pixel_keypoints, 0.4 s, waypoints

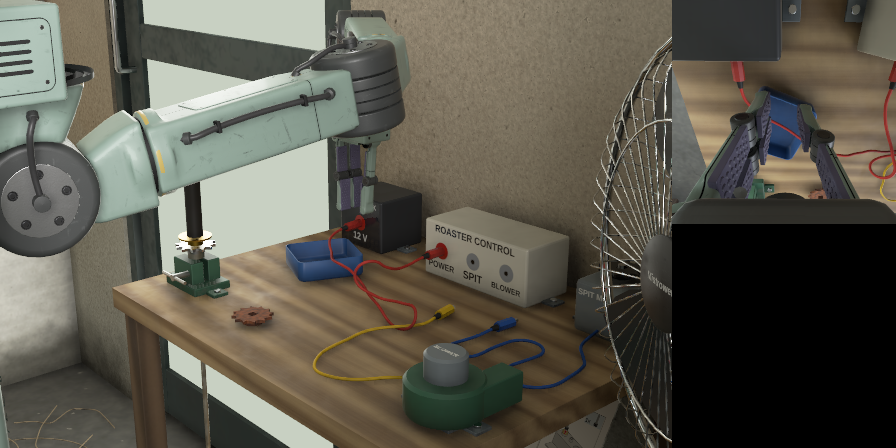R 34 -38 1486, -1 96 29, 63 23 -74, 25. Base. Camera 520, -2 -95 -30

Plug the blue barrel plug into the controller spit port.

R588378403576499407597512404 B500500500
